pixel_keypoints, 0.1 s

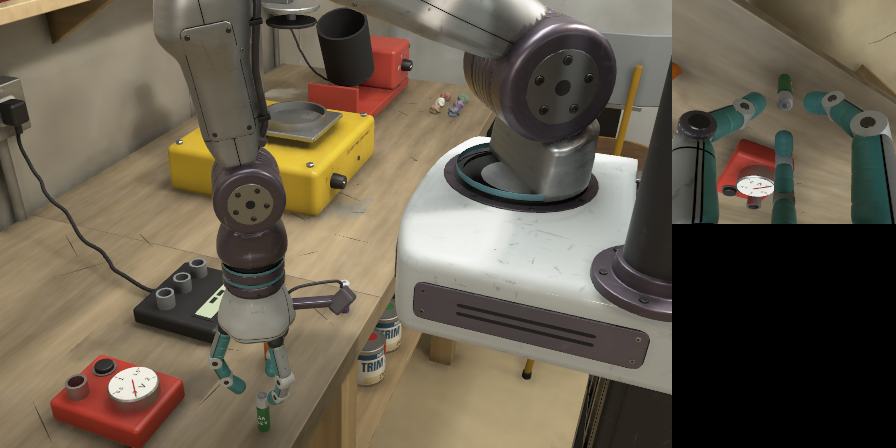R -79 166 712, 0 87 50, -38 46 -80, 33, tips 0 -22 123, 20 12 123, -20 12 123. Camera 566, 0 -87 -49

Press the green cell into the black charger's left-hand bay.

R419611509433731498418763519t500508500i492495500m508495500
